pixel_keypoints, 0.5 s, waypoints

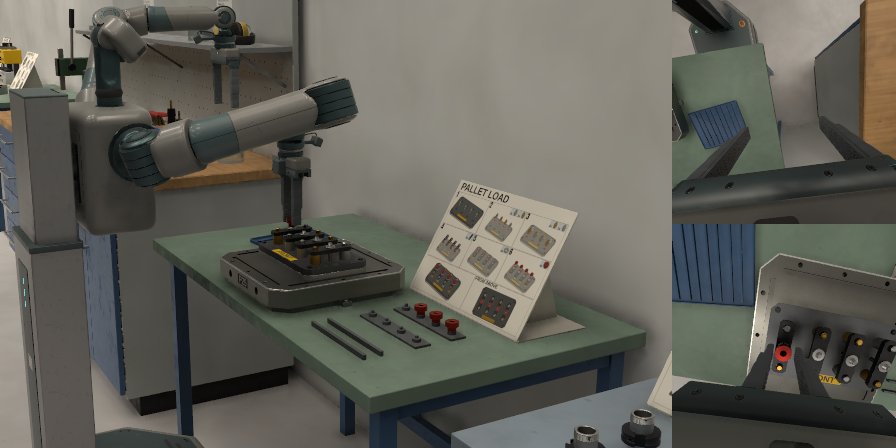R -114 -14 2364, 0 97 24, 51 20 -84, 38. L -343 -382 2856, 0 97 24, -47 -21 86, 128. Base. Camera 703, 0 -97 -24

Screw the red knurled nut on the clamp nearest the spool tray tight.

R455423500444491487466490513 L389259500382314500399320500 B500500500
